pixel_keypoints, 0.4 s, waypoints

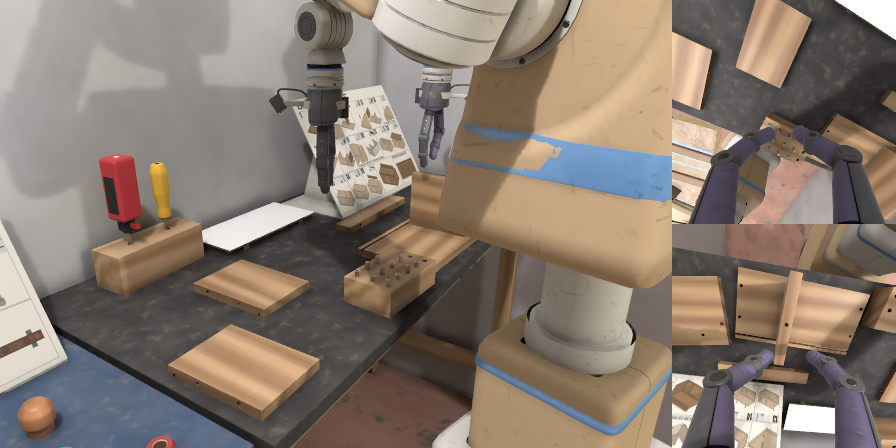R 197 -146 1092, -3 94 34, -47 29 -83, 39, tips 0 -20 146, 0 35 151. L -15 -70 849, 1 94 34, 11 -34 93, 20, tips 0 18 146, 0 -18 147. Base. Camera 430, 0 -93 -36

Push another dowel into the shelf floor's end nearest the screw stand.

R600323448587411447594419431t500492500i500493495 L488324500491430503488440497i500500500 B500500500
